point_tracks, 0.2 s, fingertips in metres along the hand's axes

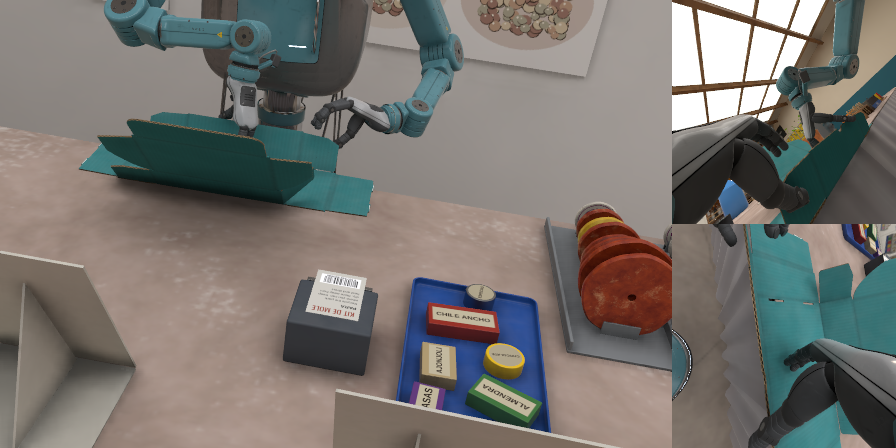R -227 -180 1679, -51 55 67, 29 84 -46, 96, tips 15 -12 123, 21 105 124, 4 106 125. L -24 -190 1679, -79 61 -11, 36 60 71, 60, tips 15 -9 124, 21 -84 125, 4 -84 125. Base. Camera 747, 12 -86 -50
0: (252.7, 101.1, 1.599)
1: (221.8, 116.6, 1.706)
2: (234.3, 159.7, 1.652)
3 thumb: (0.015, -0.012, 0.123)
4 index: (0.021, 0.105, 0.124)
5 middle: (0.004, 0.106, 0.125)
10: (368.2, 99.9, 1.693)
11: (330.8, 145.9, 1.707)
12: (316.8, 120.1, 1.650)
13 thumb: (0.015, -0.009, 0.124)
14 index: (0.021, -0.084, 0.125)
15 middle: (0.004, -0.084, 0.125)
base: (0.000, 0.000, 0.000)

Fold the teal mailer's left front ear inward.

0: (252.2, 105.9, 1.605)
1: (221.4, 121.2, 1.712)
2: (234.1, 164.2, 1.658)
3 thumb: (0.016, -0.012, 0.123)
4 index: (0.021, 0.105, 0.125)
10: (367.7, 99.4, 1.674)
11: (329.8, 145.9, 1.690)
12: (315.8, 120.0, 1.632)
14 index: (0.021, -0.083, 0.125)
15 middle: (0.004, -0.084, 0.126)
